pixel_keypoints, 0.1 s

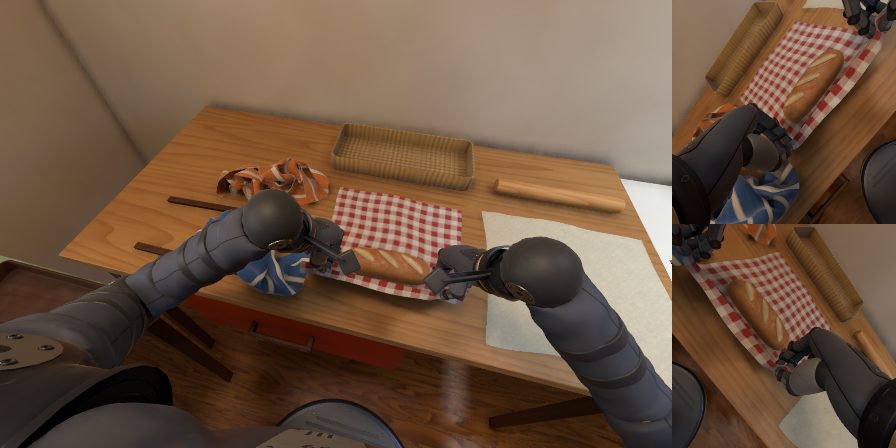R 195 123 518, 2 73 68, -11 -68 73, 0, tips 17 45 121, 22 58 126, 4 56 125, -12 52 122, -28 53 109. L -24 82 552, -9 71 70, -55 55 -63, 0, tips 16 -45 122, 19 -59 126, 4 -54 124, -12 -51 121, -27 -53 110. Base. Head 15 52. Camera 1409, 0 -62 -79

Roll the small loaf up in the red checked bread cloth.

R628519508611596505607582505t501519491i499484494m500493497r500501500l500500500 L493480509485555506491545506t502480490i500517494m501504498r500500500l500500500 B500500500
